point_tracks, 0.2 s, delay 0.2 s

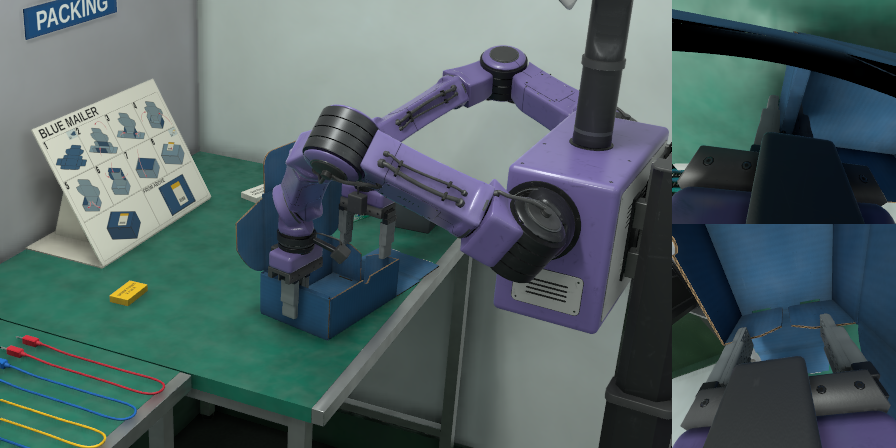R 56 39 2001, -5 92 40, -80 -27 53, 82. L -75 151 1868, -4 91 41, 60 -31 74, 14. Base. Camera 929, 4 -91 -40
0: (368.0, 185.3, 1.954)
1: (386.1, 250.8, 1.974)
2: (343.0, 235.9, 2.028)
10: (295.3, 246.8, 1.819)
11: (299.3, 303.5, 1.881)
12: (287.4, 310.4, 1.856)
base: (0.000, 0.000, 0.000)

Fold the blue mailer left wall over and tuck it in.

0: (367.0, 191.4, 1.960)
1: (385.8, 256.6, 1.981)
2: (342.5, 241.7, 2.036)
10: (293.4, 259.0, 1.830)
11: (297.4, 315.5, 1.890)
12: (287.0, 321.8, 1.868)
